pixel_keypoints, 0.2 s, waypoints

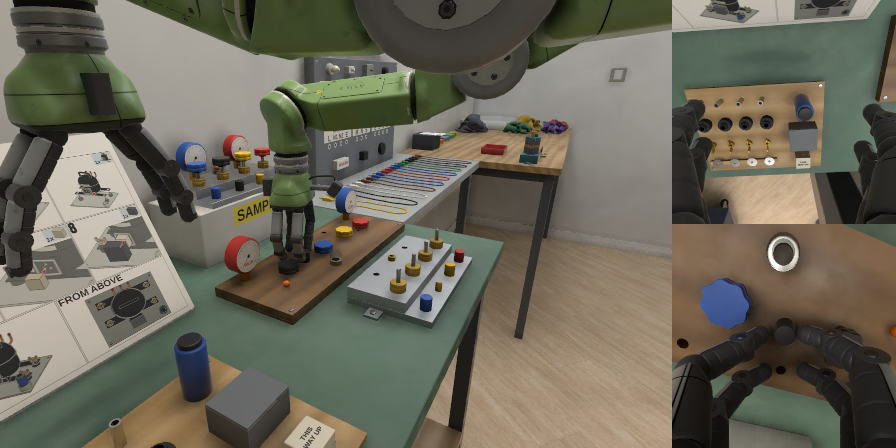R -77 48 730, 1 94 35, -19 34 -92, 22, tips 19 -19 146, 18 19 147, -18 18 147, -18 -19 146. L -215 3 363, 0 94 35, 59 -29 76, 126, tips 18 74 147, 18 -74 147, -18 -74 147, -18 74 147. Base. Camera 323, 0 -94 -35

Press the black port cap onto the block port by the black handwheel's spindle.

R456444501461534487457540514t500508500i500492500m500492500r500506500 L242301500341474500178542500 B500500500
